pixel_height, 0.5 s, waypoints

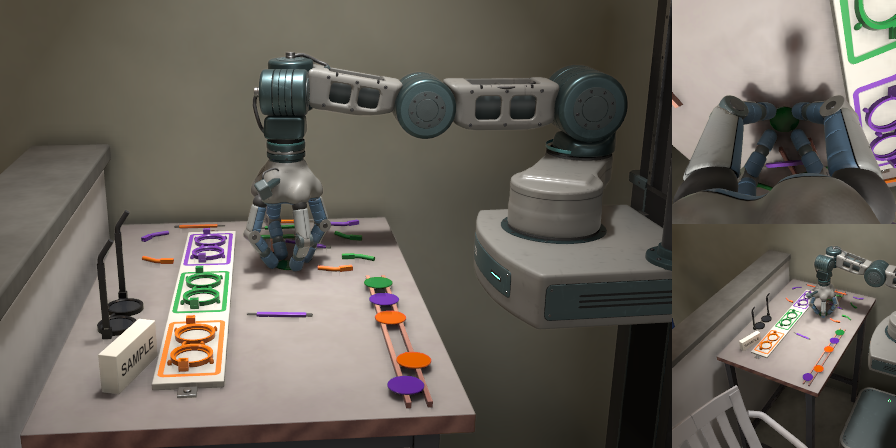R -77 477 1315, 0 100 0, -46 0 89, 36, tips 0 -28 157, 28 0 157, 0 27 157, -28 0 157. Base. Camera 494, 0 31 95, 100 0 0

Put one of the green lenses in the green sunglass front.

R287254017500500500472t500509499i489500498m500489498r511500498 B500500500
